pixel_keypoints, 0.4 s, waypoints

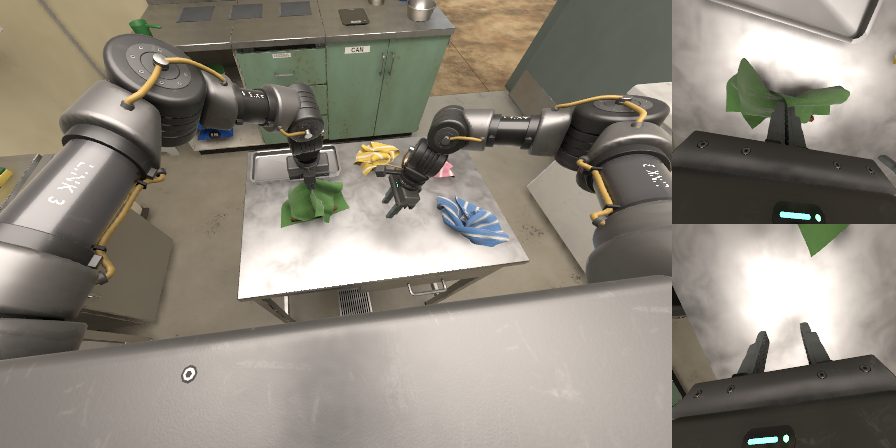R 162 -51 730, -26 50 82, -11 -86 49, 45. L -78 -122 737, -2 38 92, 99 -12 7, 2. Base. Head -7 60. Camera 1535, 0 -50 -87

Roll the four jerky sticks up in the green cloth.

R570436500 L472411566477435565473436566 B500500500
